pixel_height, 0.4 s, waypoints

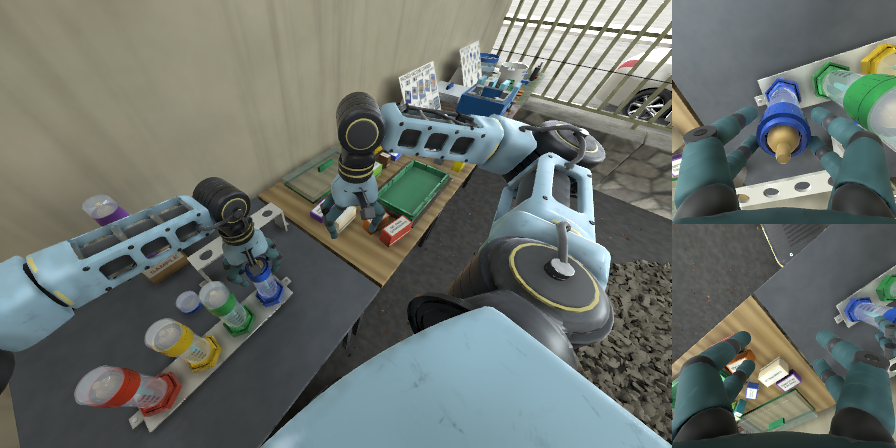R 34 371 321, 0 100 0, -97 0 -22, 68, tips 18 -42 131, 19 42 131, -19 42 131, -19 -42 131. L -189 478 271, 0 100 0, -85 0 -53, 55, tips 19 36 130, 19 -35 131, -19 -35 131, -19 35 131. Base. Camera 634, 0 76 65, 100 0 0

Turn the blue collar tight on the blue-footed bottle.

R350223264500500500501t500499500i500501500m500501500r500499500 L257268156500488500501t500500500i500499500m500500500r500500500 B500500500
